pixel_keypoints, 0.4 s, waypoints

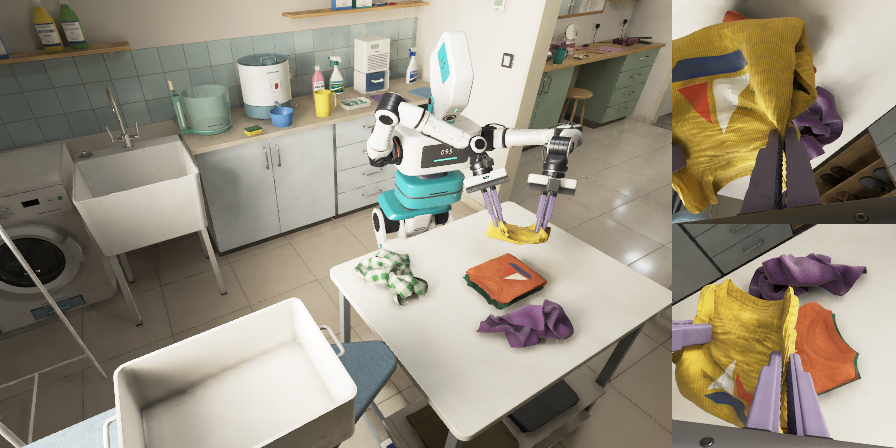R 528 -5 1268, 29 96 -1, -93 29 24, 7. L 645 16 1233, -15 98 16, 94 19 -29, 5. Base. Camera 952, -3 -82 -57

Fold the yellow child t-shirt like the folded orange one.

R651446515663497505657499506 L710462483702519481697517482 B500500500
